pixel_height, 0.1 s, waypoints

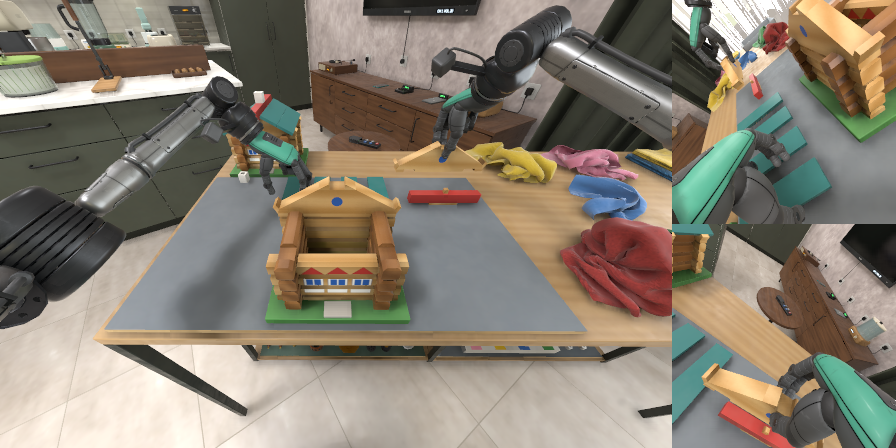R 241 218 483, 0 100 0, 1 0 100, 19, tips 15 30 124, 24 64 125, 7 64 125, -10 41 57, -22 41 52. L -120 311 457, -1 100 0, -100 -1 0, 57, tips 14 -11 124, 23 -83 126, 6 -83 125, -10 -40 66, -21 -39 60. Base. Head 0 29. Camera 377, 0 68 73, 100 0 0

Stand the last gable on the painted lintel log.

R440143179499499501486t501516495i499491497m499492497r500499501l500500500 L285189067499499500499t500500500i500500500m500499500r500500499l500500500 B501500500 E499500
